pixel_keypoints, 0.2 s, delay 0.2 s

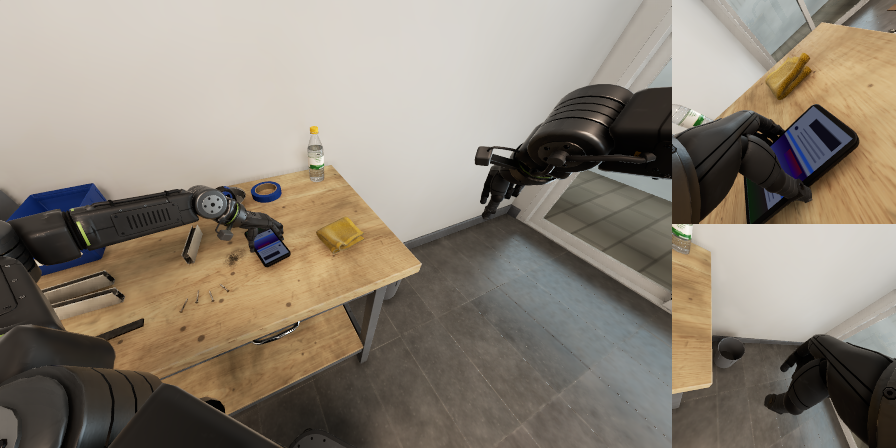R 293 -36 438, 0 75 67, 36 -62 70, 23, tips 13 15 105, 13 63 106, 5 36 62, -8 34 55, -18 33 50. L -199 53 643, 0 75 66, -83 37 -42, 73, tips 13 3 105, 17 -83 106, 3 -82 105, -11 -82 103, -24 -79 90. Camera 499, 0 -75 -67

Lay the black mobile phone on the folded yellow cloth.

R681382500649480505647463495i500500500m500501500l500500500 L441456477435516486461501475t498461497i499518502m500516499r501507501l500500500
